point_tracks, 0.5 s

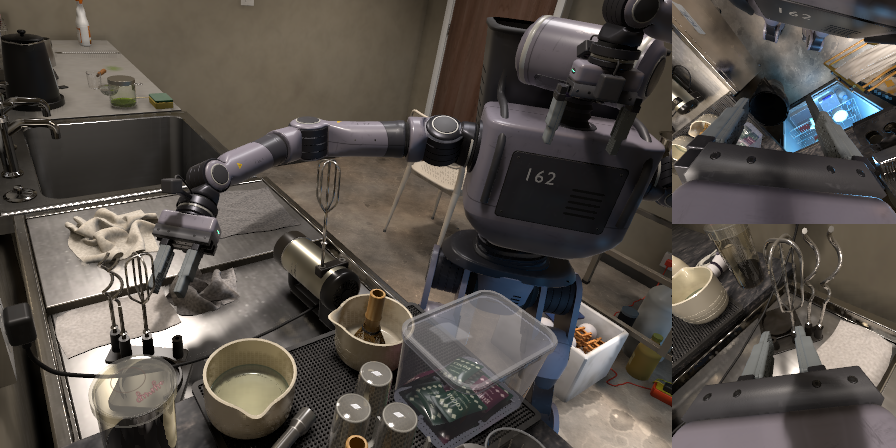R -264 98 762, -18 86 -48, -98 -16 8, 32. L 410 -140 812, -11 86 49, 97 19 -12, 94. Camera 597, 11 -86 -49
0: (191.8, 219.9, 0.820)
1: (183.0, 287.9, 0.760)
2: (151.3, 282.2, 0.764)
10: (607.6, 66.5, 0.753)
11: (615.1, 145.6, 0.805)
12: (544.8, 133.7, 0.819)

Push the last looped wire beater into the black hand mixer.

0: (184.1, 224.5, 0.817)
1: (172.4, 293.0, 0.756)
2: (141.1, 286.6, 0.761)
10: (607.7, 66.4, 0.753)
11: (615.1, 145.5, 0.806)
12: (544.9, 133.7, 0.819)
